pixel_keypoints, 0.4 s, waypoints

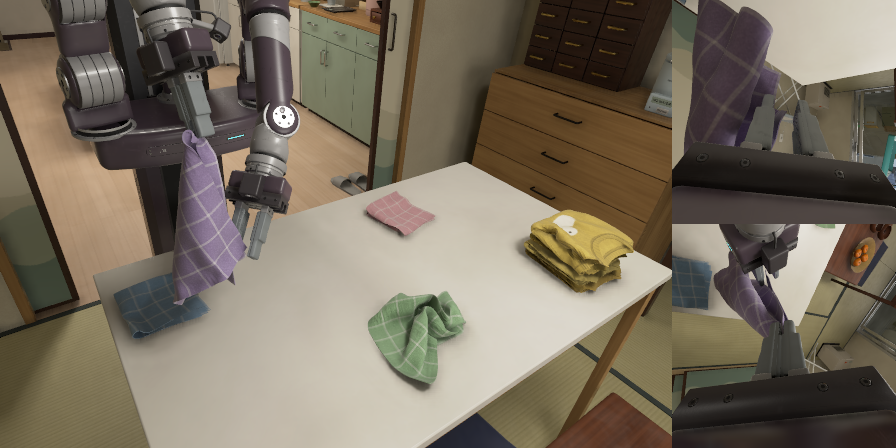R -189 -132 635, 25 94 23, 86 -11 -50, 3. L -148 40 730, -21 95 -22, 97 17 -19, 25. Base. Camera 1420, 4 -83 -56

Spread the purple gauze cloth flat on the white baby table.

R336225500357361502371354498 L426432501419539501398533499
